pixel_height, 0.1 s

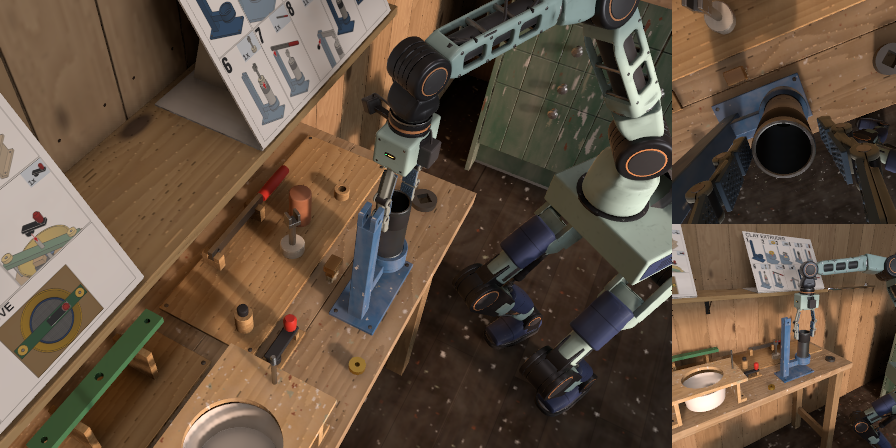R 138 809 724, 0 100 0, 57 0 82, 73. Base. Camera 999, 4 77 64, 100 -5 0

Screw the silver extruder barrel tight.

R394204189499459499500 B500500500
